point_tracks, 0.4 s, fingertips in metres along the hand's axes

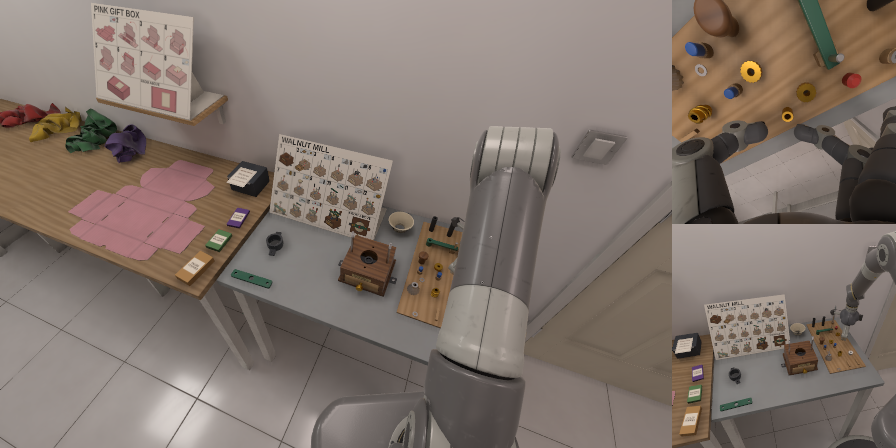R 414 140 1014, 0 68 73, 83 -40 38, 32, tips 0 -32 157, 30 124 157, 0 23 160, -30 125 157. Base. Camera 900, 0 -67 -74
0: (478.0, 242.9, 0.927)
1: (459.9, 270.7, 1.004)
2: (470.9, 263.3, 1.024)
3 thumb: (0.000, -0.032, 0.157)
4 index: (0.030, 0.124, 0.157)
5 middle: (0.000, 0.023, 0.160)
6 ring: (-0.030, 0.125, 0.157)
base: (0.000, 0.000, 0.000)

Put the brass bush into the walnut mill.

0: (477.0, 245.6, 0.942)
1: (459.9, 271.3, 1.024)
2: (469.5, 265.8, 1.038)
3 thumb: (0.000, -0.025, 0.157)
4 index: (0.030, 0.122, 0.158)
5 middle: (0.000, 0.018, 0.158)
6 ring: (-0.030, 0.124, 0.158)
